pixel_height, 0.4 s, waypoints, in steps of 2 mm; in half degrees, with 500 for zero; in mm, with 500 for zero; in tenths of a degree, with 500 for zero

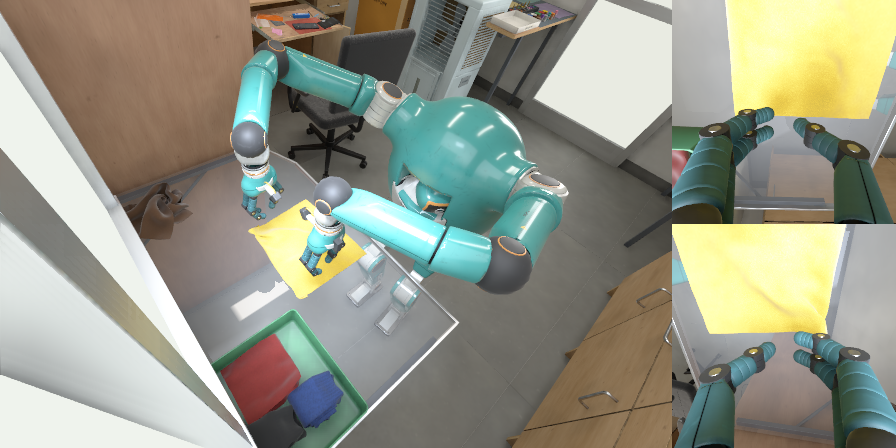R -106 660 560, 9 99 9, -72 12 -69, 19, tips 0 -18 145, 12 19 146, -12 18 146. L 47 660 404, 0 100 1, 77 -1 64, 21, tips 0 19 145, 12 -19 146, -12 -19 146. Base. Camera 1574, 9 78 62, 99 -12 0

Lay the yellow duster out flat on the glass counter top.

R297198443495494504505t500497501i500501501m500502501 L354246444502500497501t500501500i500500500m500500500 B500500500
